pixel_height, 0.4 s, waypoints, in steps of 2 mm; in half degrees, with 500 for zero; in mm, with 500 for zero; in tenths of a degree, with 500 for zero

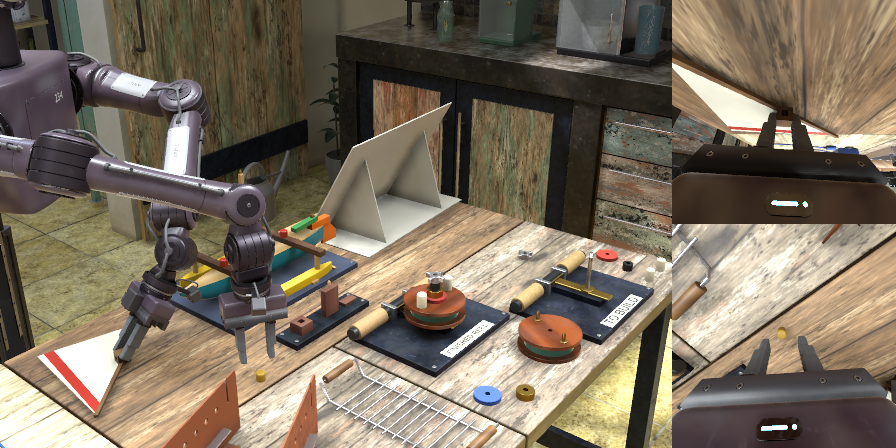R -163 819 1240, 0 100 0, -95 0 -32, 40. L -420 848 1303, -49 79 -37, 59 0 -81, 20. Base. Camera 1677, -1 42 91, 100 3 0

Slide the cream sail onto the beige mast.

R256352429 L138283478478521457480 B500500500
